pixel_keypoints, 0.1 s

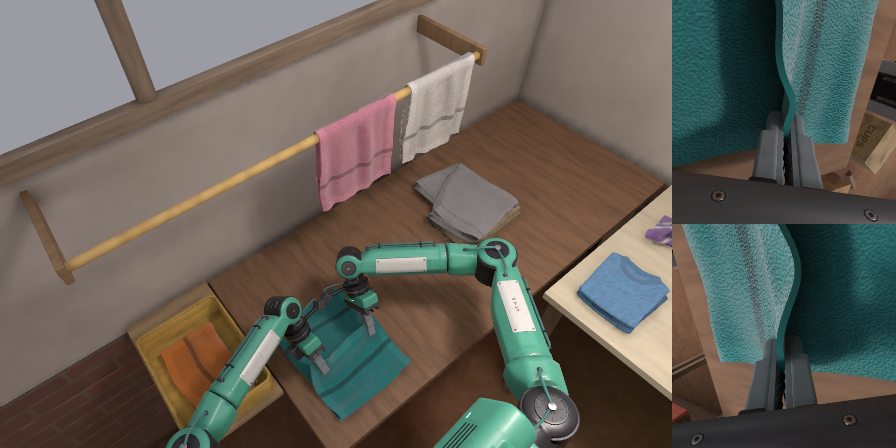R 93 293 1332, 28 92 28, -49 -12 86, 4. L -33 378 1266, 47 80 38, 49 12 -86, 3. Base. Camera 1258, -4 -65 -76

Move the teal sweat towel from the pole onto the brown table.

R519599509534659506528653511 L463665510486714511484711506 B500500500
